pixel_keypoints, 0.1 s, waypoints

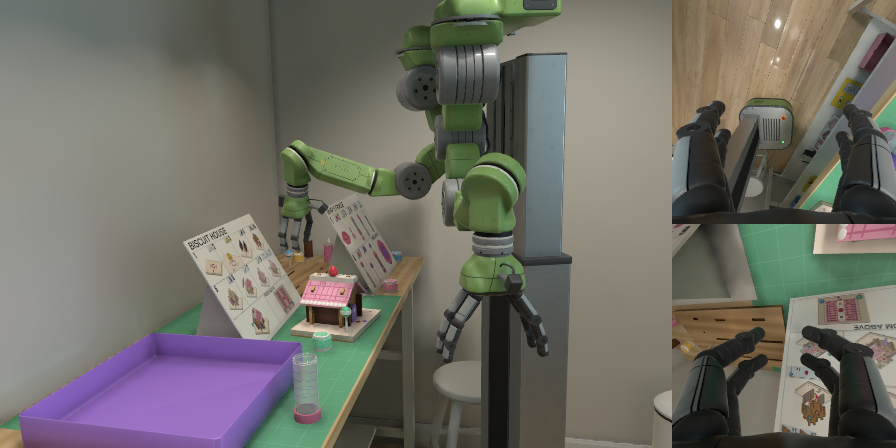R -113 51 1619, -5 89 46, -35 41 -84, 40, tips 18 -28 147, 18 28 146, -18 28 147, -18 -28 147. L 240 190 889, 3 99 17, -100 5 -8, 126, tips 18 74 147, 18 -74 147, -18 -74 147, -18 74 147. Base. Camera 496, -3 -99 -16

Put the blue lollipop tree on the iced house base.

R453462563457510560447524558t500500500i500500500m500500500r500499500 L654569501607686500698677500 B500500500
